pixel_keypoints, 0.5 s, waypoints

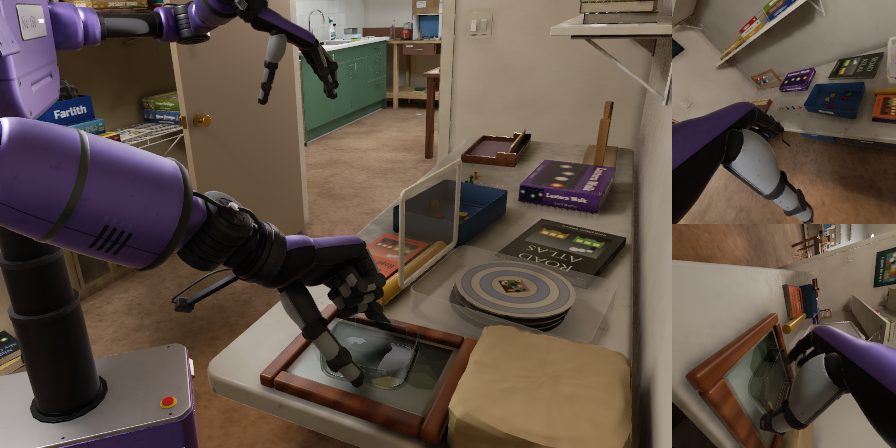R 52 199 884, 63 78 8, 35 -37 86, 89, tips 26 4 218, 27 159 220, 11 79 110, -17 76 98, -39 74 89. L -108 -371 1501, 4 92 39, -95 15 -26, 168, tips 26 19 216, 37 -182 218, 7 -183 219, -22 -184 213, -49 -181 180. Camera 575, -4 -92 -39

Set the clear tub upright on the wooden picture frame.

R485593500519706495540647504t500493500i500508500m500497516r500496513l501498507 L459239500
